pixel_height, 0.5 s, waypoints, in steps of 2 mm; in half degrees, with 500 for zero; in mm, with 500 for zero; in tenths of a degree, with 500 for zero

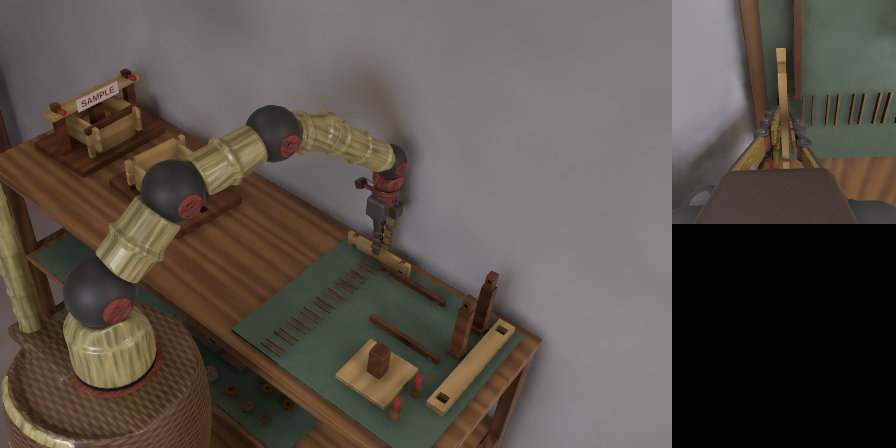R 182 1304 1408, 0 100 0, -64 0 -77, 11. Base. Camera 2161, 3 66 75, 100 -5 0

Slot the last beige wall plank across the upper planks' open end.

R353222457501481500495
